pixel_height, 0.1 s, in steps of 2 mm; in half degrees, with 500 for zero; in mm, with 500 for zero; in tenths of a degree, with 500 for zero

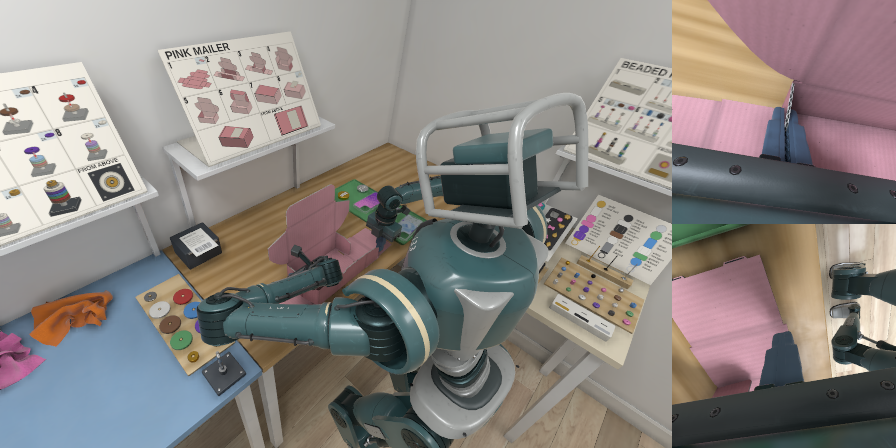R 195 813 843, -1 100 -1, 70 0 -71, 0. L -87 807 697, -50 69 52, 72 -1 70, 2. Base. Camera 1663, 3 65 76, 100 -5 0

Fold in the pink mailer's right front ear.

R383254423500500499500 L293275425501499500498 B500500500
